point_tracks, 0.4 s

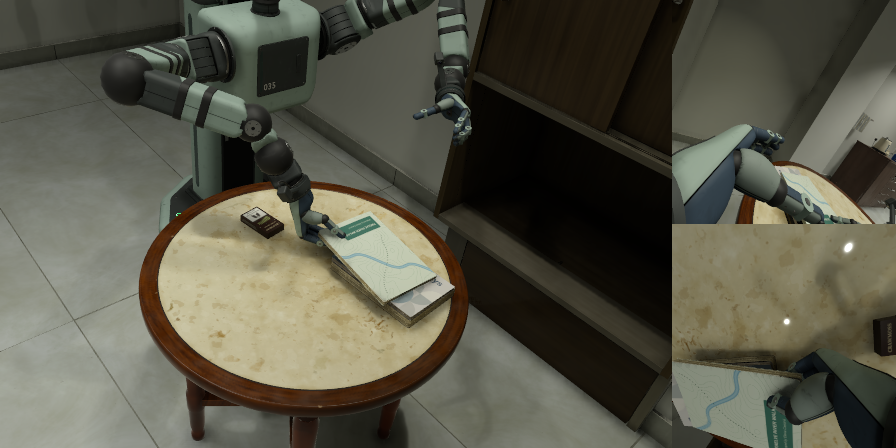R 3 30 1183, 89 46 3, -38 69 62, 3, tips 11 28 104, 17 43 105, 2 43 106, -13 42 103. L 205 -202 1251, -70 49 -53, -71 -43 55, 81, tips 13 10 103, 18 -89 104, 3 -89 105, -11 -90 102. Camera 1340, 10 -79 -61
0: (280.8, 209.8, 1.180)
1: (338.8, 234.5, 1.176)
2: (334.4, 242.5, 1.190)
3: (0.011, 0.028, 0.104)
4: (0.017, 0.043, 0.105)
5: (0.002, 0.043, 0.106)
6: (-0.013, 0.042, 0.103)
10: (470.6, 100.7, 1.314)
11: (416.7, 115.1, 1.279)
12: (456.6, 132.0, 1.224)
13: (0.013, 0.010, 0.103)
14: (0.018, -0.089, 0.104)
15: (0.003, -0.089, 0.105)
16: (-0.011, -0.090, 0.102)

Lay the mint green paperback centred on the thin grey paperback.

0: (285.7, 208.1, 1.175)
1: (338.9, 241.4, 1.187)
2: (333.4, 247.2, 1.199)
3: (0.009, 0.064, 0.083)
4: (0.016, 0.022, 0.092)
5: (0.004, 0.031, 0.098)
6: (-0.008, 0.029, 0.096)
10: (470.6, 100.9, 1.314)
11: (416.6, 115.3, 1.279)
12: (456.6, 132.1, 1.223)
